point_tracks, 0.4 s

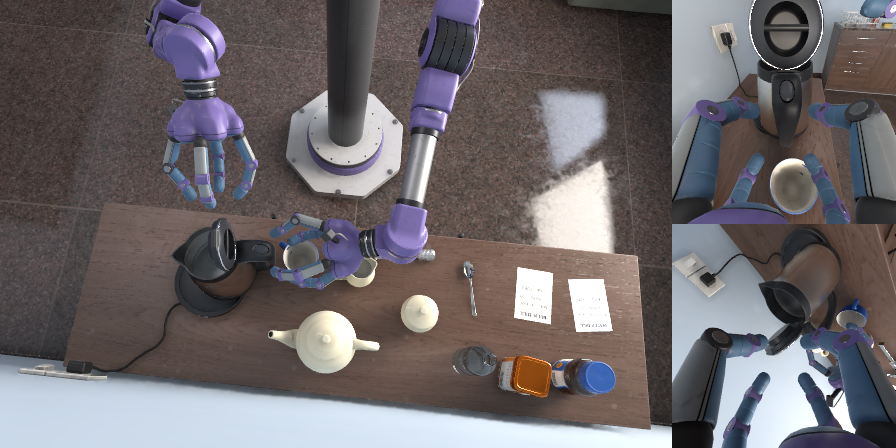R -237 -64 958, 3 92 39, 100 -4 2, 70, tips 0 -45 179, 45 0 179, 0 45 179, -44 0 179. L -110 71 1104, -93 15 33, -29 -85 -43, 98, tips 0 59 179, 59 0 179, 0 -59 179, -59 0 179. Camera 1232, 1 -29 -96
0: (205.1, 129.1, 0.911)
1: (190.2, 191.4, 0.957)
2: (236.5, 189.4, 0.959)
3: (0.000, -0.045, 0.179)
4: (0.045, 0.000, 0.179)
5: (0.000, 0.045, 0.179)
6: (-0.044, 0.000, 0.179)
10: (335.7, 247.4, 1.064)
11: (276.8, 232.3, 1.078)
12: (294.4, 275.8, 1.129)
13: (0.000, 0.059, 0.179)
14: (0.059, 0.000, 0.179)
15: (0.000, -0.059, 0.179)
16: (-0.059, 0.000, 0.179)

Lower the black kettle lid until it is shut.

0: (204.8, 129.3, 0.910)
1: (189.9, 191.5, 0.957)
2: (236.2, 189.6, 0.959)
4: (0.045, 0.001, 0.179)
6: (-0.045, 0.000, 0.179)
10: (323.6, 245.1, 1.080)
11: (267.6, 239.4, 1.094)
12: (279.3, 268.0, 1.128)
13: (0.000, 0.037, 0.179)
14: (0.038, 0.000, 0.179)
15: (0.000, -0.037, 0.179)
16: (-0.038, 0.000, 0.179)
